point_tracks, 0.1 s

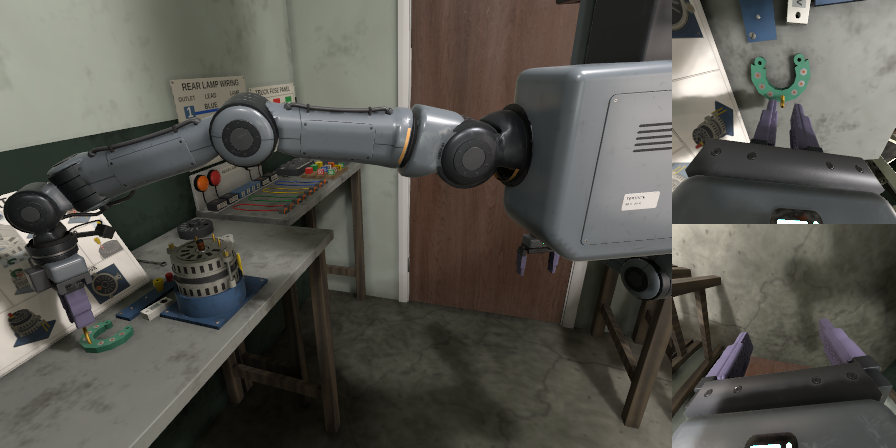R 657 150 1213, 7 92 38, -100 8 -3, 94. L -460 166 665, 7 92 37, 79 18 -58, 22. Base. Camera 1288, -7 -92 -38
0: (540.2, 235.4, 1.168)
1: (551.9, 267.1, 1.215)
2: (517.9, 270.1, 1.212)
10: (56.5, 256.0, 0.620)
11: (84.3, 319.3, 0.652)
12: (75.2, 311.8, 0.677)
base: (0.000, 0.000, 0.000)

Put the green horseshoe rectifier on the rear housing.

0: (540.2, 235.3, 1.168)
1: (551.9, 267.0, 1.215)
2: (517.9, 270.0, 1.212)
10: (56.4, 257.6, 0.621)
11: (84.2, 320.6, 0.654)
12: (75.1, 313.0, 0.678)
